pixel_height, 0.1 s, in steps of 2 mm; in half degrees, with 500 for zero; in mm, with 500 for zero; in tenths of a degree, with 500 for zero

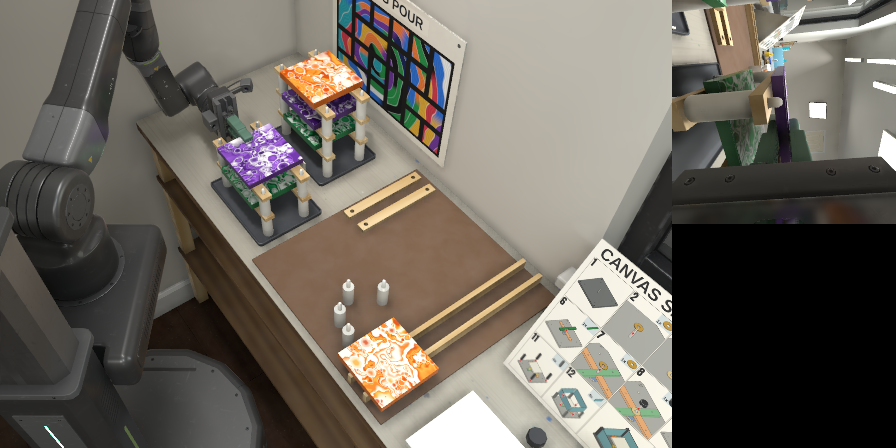R -183 979 1011, 58 1 -82, 0 -100 -1, 12. Base. Camera 1919, 0 78 63, 100 0 0

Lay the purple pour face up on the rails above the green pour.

R246139470500500500524 B500500500
